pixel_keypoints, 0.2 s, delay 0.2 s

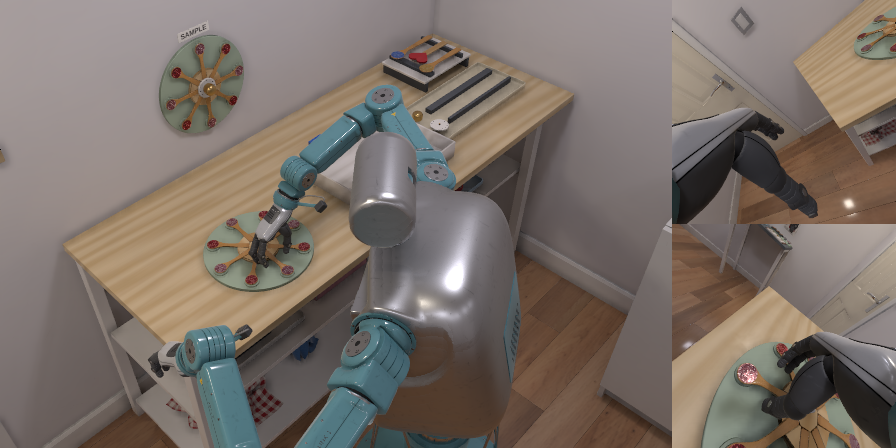R -153 78 1790, 5 75 66, -80 43 -43, 51, tips 15 14 124, 24 80 125, 7 81 125. L -284 300 1366, 2 73 69, 85 35 -40, 96, tips 15 12 123, 21 -106 124, 4 -106 125. Base. Camera 2120, -2 -73 -68

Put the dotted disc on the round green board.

R415470468436513472404535470t500490500i500510500m500509500 L340675500
